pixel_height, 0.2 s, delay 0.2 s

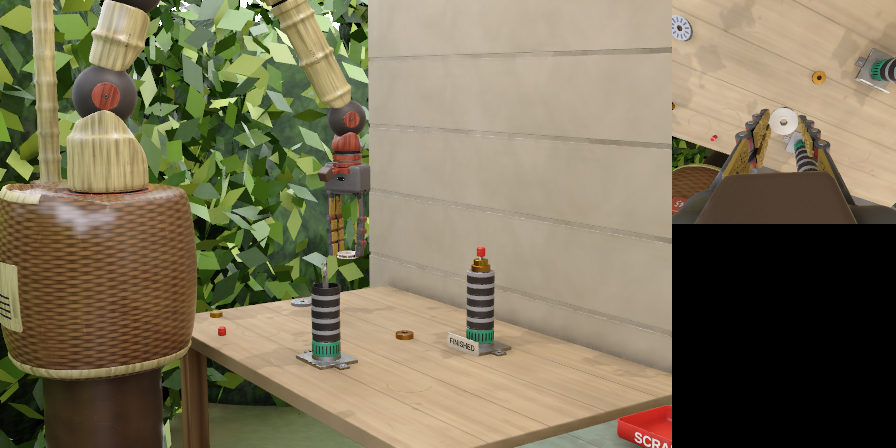R 22 374 2114, 0 100 1, 84 0 -55, 45. Base. Camera 581, 0 15 99, 100 1 0

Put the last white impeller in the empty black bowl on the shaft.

R335238238499493500497
